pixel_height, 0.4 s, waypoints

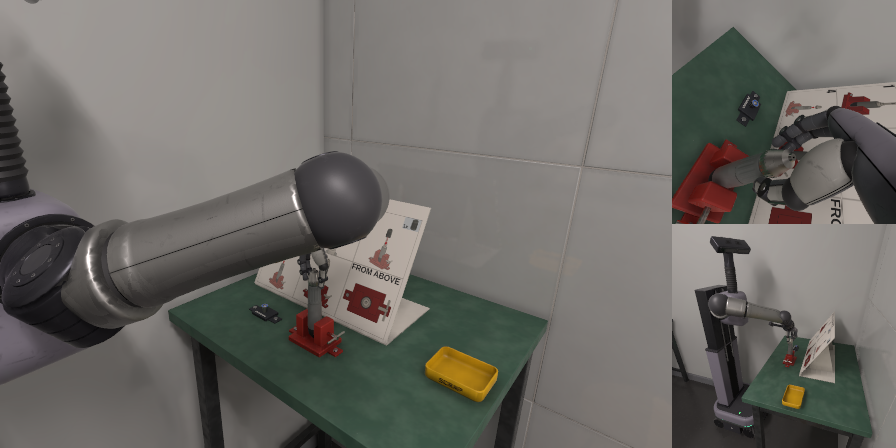R -40 362 721, 0 100 0, -58 0 82, 33, tips 13 16 104, 19 62 106, 6 62 105, -9 34 55. Camera 509, 0 32 95, 100 -1 0

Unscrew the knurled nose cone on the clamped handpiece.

R313278147500500500487t500506500i501492499m500492500r500500500
